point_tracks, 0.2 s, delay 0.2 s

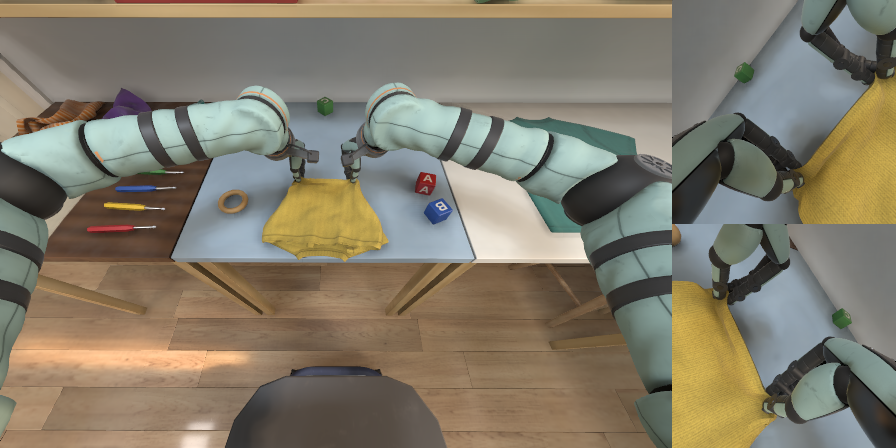R 35 -113 524, 0 62 78, -41 -71 57, 0, tips 13 29 105, 18 42 105, 5 39 106. L -87 -113 524, -1 62 78, -14 78 -61, 0, tips 13 -31 104, 18 -42 105, 4 -39 104. Base. Head 0 40. Camera 447, 0 -54 -84
0: (353.2, 125.2, 0.430)
1: (352.1, 177.2, 0.519)
2: (348.3, 172.2, 0.530)
3: (0.013, 0.029, 0.105)
4: (0.018, 0.042, 0.105)
5: (0.005, 0.039, 0.106)
10: (290.1, 125.1, 0.430)
11: (296.8, 177.3, 0.518)
12: (298.9, 171.8, 0.530)
13: (0.013, -0.031, 0.104)
14: (0.018, -0.042, 0.105)
15: (0.004, -0.039, 0.104)
base: (0.000, 0.000, 0.000)
head: (0.000, 0.700)

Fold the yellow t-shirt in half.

0: (352.3, 124.7, 0.460)
1: (351.2, 174.5, 0.546)
2: (347.5, 169.9, 0.558)
3: (0.016, 0.055, 0.095)
4: (0.016, 0.026, 0.098)
5: (0.005, 0.031, 0.101)
10: (292.7, 124.8, 0.459)
11: (298.7, 174.6, 0.546)
12: (300.6, 169.5, 0.558)
13: (0.016, -0.053, 0.094)
14: (0.016, -0.027, 0.098)
15: (0.004, -0.033, 0.101)
head: (0.002, 0.699)
